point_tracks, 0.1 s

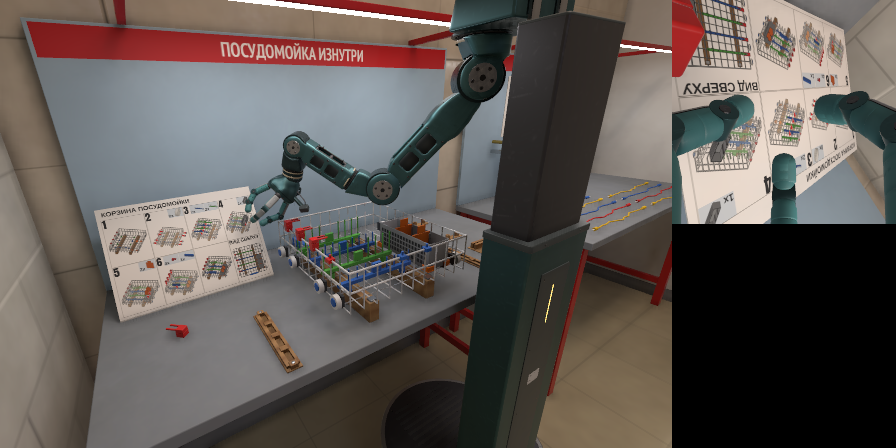R -235 -23 960, -71 70 4, -53 -50 -69, 48, tips 0 -32 153, 28 16 152, -28 16 152. Base. Camera 505, -4 -94 -34
0: (284.1, 186.5, 0.955)
1: (263.1, 220.9, 0.983)
2: (247.1, 209.1, 0.937)
3: (0.000, -0.032, 0.153)
4: (0.028, 0.016, 0.152)
5: (-0.028, 0.016, 0.152)
base: (0.000, 0.000, 0.000)

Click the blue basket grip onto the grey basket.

0: (285.7, 186.3, 0.963)
1: (263.5, 219.2, 0.993)
2: (247.5, 205.4, 0.953)
5: (-0.027, 0.015, 0.152)
